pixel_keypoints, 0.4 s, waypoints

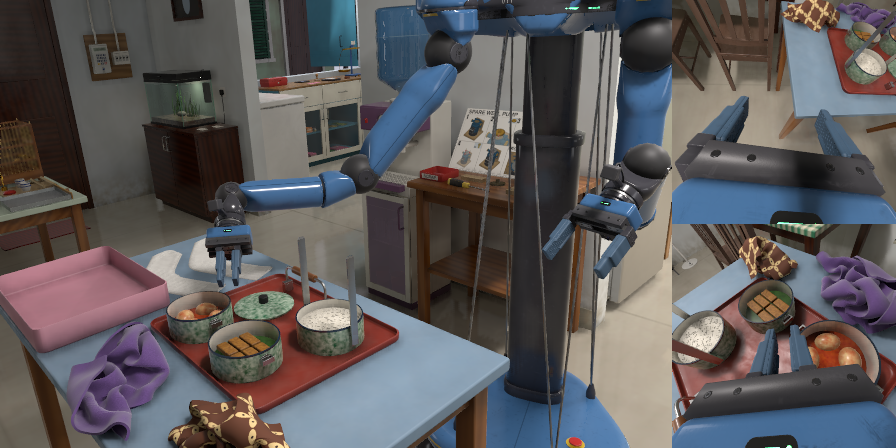R -226 114 1174, 8 78 -62, -100 8 -3, 20. L 412 61 970, -64 75 -16, -50 -25 83, 94. Base. Camera 598, -6 -94 -33

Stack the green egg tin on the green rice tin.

R396550518402618519383620519 L775474500
